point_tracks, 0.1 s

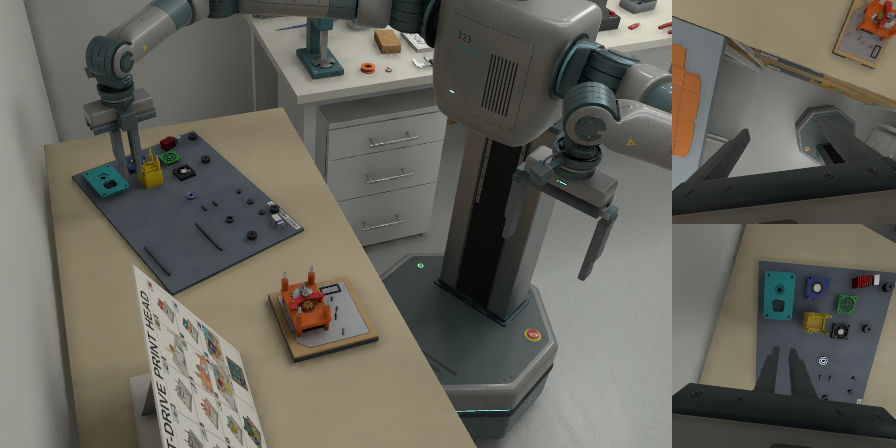R -432 -117 1528, -4 75 66, 82 -36 45, 19. L 341 42 1178, -4 75 66, -74 -46 49, 128. Base. Camera 1043, 4 -75 -66
0: (120.7, 119.0, 1.449)
1: (120.8, 170.3, 1.519)
2: (138.2, 164.4, 1.537)
10: (563.8, 190.9, 1.099)
11: (506.5, 227.4, 1.214)
12: (587.0, 271.3, 1.142)
base: (0.000, 0.000, 0.000)

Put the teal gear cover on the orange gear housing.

0: (99.5, 118.1, 1.506)
1: (100.6, 167.5, 1.577)
2: (117.3, 161.4, 1.595)
10: (563.5, 190.8, 1.099)
11: (506.3, 227.3, 1.214)
12: (586.8, 271.2, 1.142)
